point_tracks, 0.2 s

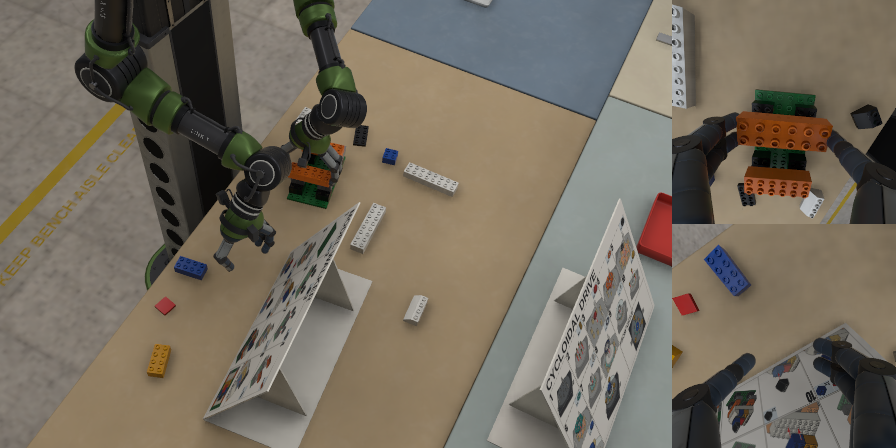R -184 63 1697, -2 58 82, 77 -51 38, 63, tips 0 -40 145, 12 40 146, -12 40 146. L -57 -118 1868, -1 58 81, -96 -24 15, 89, tips 0 53 145, 12 -53 147, -12 -53 146. Base. Camera 1536, 2 -58 -82
0: (240.5, 219.4, 1.599)
1: (228.3, 264.5, 1.681)
2: (261.1, 243.1, 1.712)
3: (0.000, -0.040, 0.145)
4: (0.012, 0.040, 0.146)
5: (-0.012, 0.040, 0.146)
10: (308.9, 134.5, 1.770)
11: (286.4, 164.8, 1.876)
12: (332.7, 175.8, 1.860)
13: (0.000, 0.053, 0.145)
14: (0.012, -0.053, 0.147)
15: (-0.012, -0.053, 0.146)
base: (0.000, 0.000, 0.000)

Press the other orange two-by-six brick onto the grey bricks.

0: (240.4, 219.4, 1.599)
1: (228.3, 264.4, 1.681)
2: (261.1, 243.0, 1.713)
10: (308.9, 138.0, 1.780)
11: (289.8, 169.0, 1.885)
12: (329.5, 178.4, 1.870)
13: (0.000, 0.015, 0.140)
14: (0.012, -0.022, 0.144)
15: (-0.012, -0.020, 0.143)
